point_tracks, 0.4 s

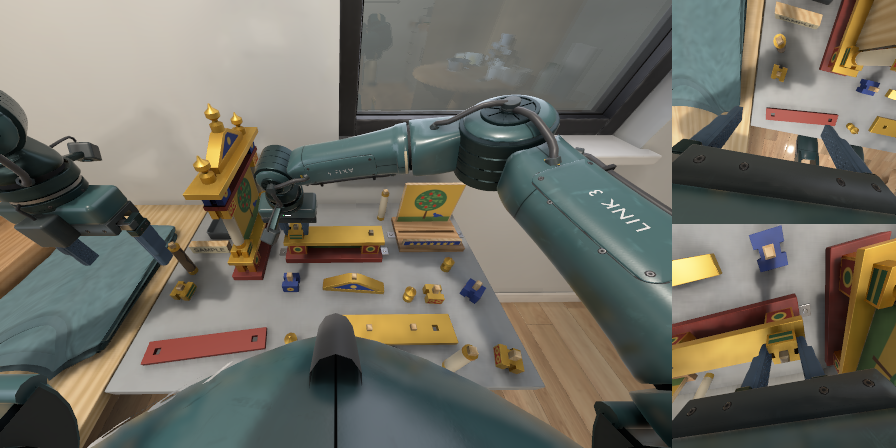R -96 13 545, -1 48 88, -100 0 -1, 35. L -330 50 350, 0 70 72, 100 0 0, 110. Base. Head 0 46. Camera 492, 0 -70 -72
0: (286.3, 200.3, 0.440)
1: (306.7, 228.5, 0.545)
2: (283.9, 228.5, 0.545)
10: (55.2, 194.5, 0.264)
11: (165.7, 255.0, 0.350)
12: (82.3, 255.2, 0.350)
base: (0.000, 0.000, 0.000)
head: (-0.001, 0.798)

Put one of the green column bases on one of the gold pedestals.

0: (286.2, 200.6, 0.440)
1: (309.4, 228.6, 0.545)
2: (281.3, 228.7, 0.545)
10: (55.4, 194.5, 0.264)
11: (165.7, 255.0, 0.350)
12: (82.4, 255.2, 0.350)
